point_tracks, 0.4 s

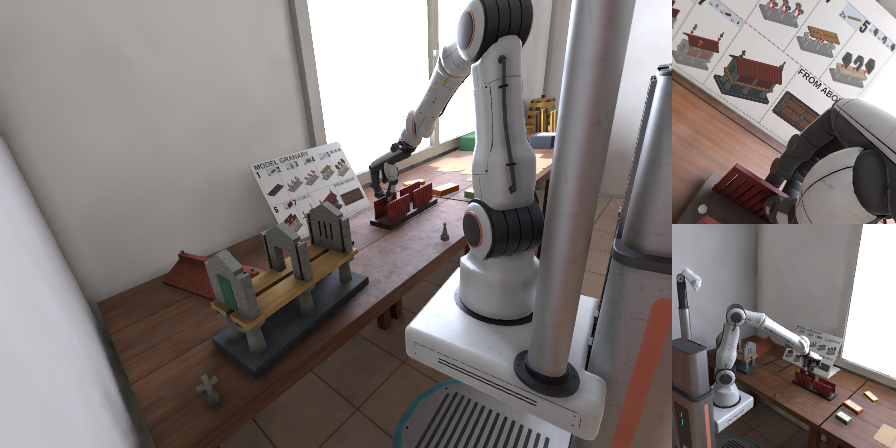R 177 -97 1153, 10 91 40, -68 -23 70, 0, tips 21 55 176, 34 76 178, 9 77 177, -14 58 85, -30 58 76. Base. Camera 1255, -13 -92 -38
0: (382.9, 163.1, 1.105)
1: (386.5, 196.5, 1.146)
2: (382.1, 195.5, 1.160)
3: (0.021, 0.055, 0.176)
4: (0.034, 0.076, 0.178)
5: (0.009, 0.077, 0.177)
6: (-0.014, 0.058, 0.085)
7: (-0.030, 0.058, 0.076)
base: (0.000, 0.000, 0.000)

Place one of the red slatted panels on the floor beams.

0: (382.5, 163.1, 1.103)
1: (386.2, 196.5, 1.145)
2: (381.8, 195.6, 1.159)
3: (0.024, 0.078, 0.167)
4: (0.031, 0.064, 0.173)
5: (0.008, 0.066, 0.172)
6: (-0.014, 0.061, 0.080)
7: (-0.030, 0.059, 0.073)
